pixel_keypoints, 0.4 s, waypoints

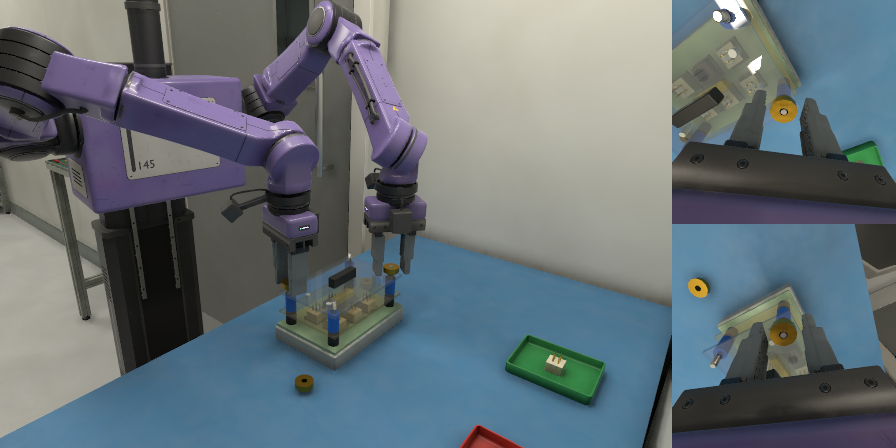R -74 92 747, -1 94 34, -55 -29 78, 39. L 97 73 804, -2 94 35, 99 -4 16, 39. Base. Camera 457, 1 -94 -35

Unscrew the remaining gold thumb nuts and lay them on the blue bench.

R452479499444594497463573501 L558463499566569467543552532 B500500500
